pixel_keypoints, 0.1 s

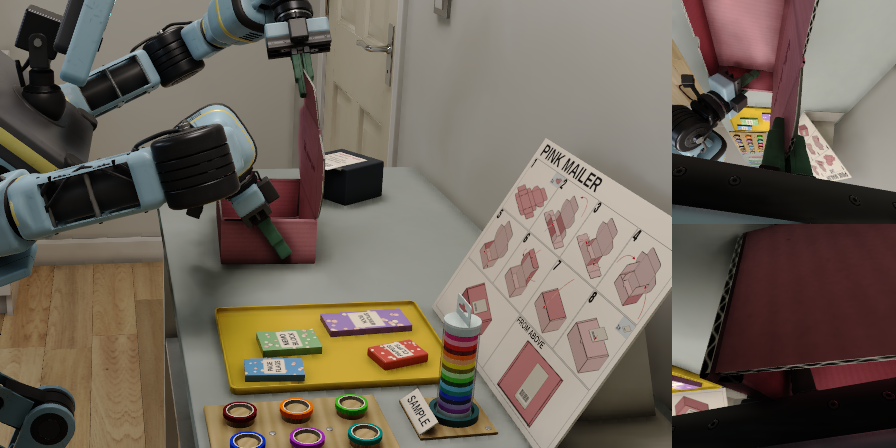R -88 40 1609, 53 80 28, -15 -24 96, 14. L -51 -233 1693, 17 96 -24, 98 -14 10, 2. Base. Camera 599, 5 -94 -33

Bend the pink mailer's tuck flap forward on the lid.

R404452503447543503445536500 L442213499470298500461304501 B500500500
